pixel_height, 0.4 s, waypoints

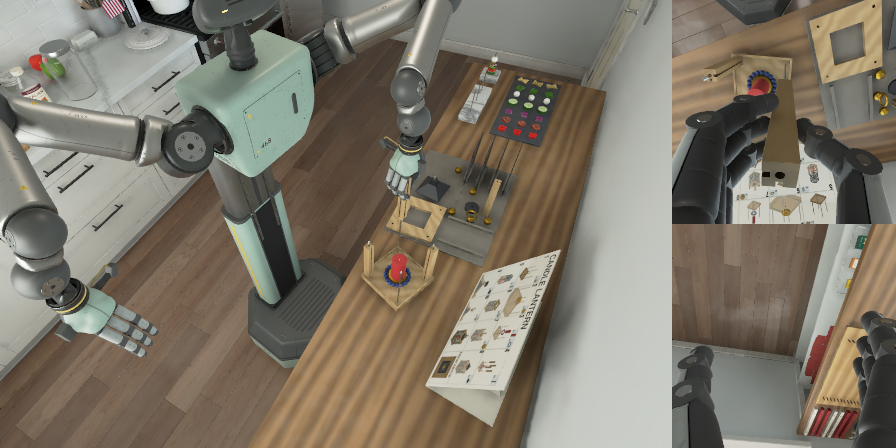R -497 765 322, 0 100 0, 97 -1 -24, 126, tips 0 -75 145, 23 74 147, 0 74 147, -23 74 147. L 143 848 759, -1 100 -2, 77 2 64, 18, tips 0 17 144, 23 -14 146, 0 -18 146, -23 -13 145. Base. Camera 1188, -5 80 60, 100 6 0

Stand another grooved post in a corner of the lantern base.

R114332423m500500500r500500500 L404189332500500500485t500495498i500500500m500507497r500500500 B500500500
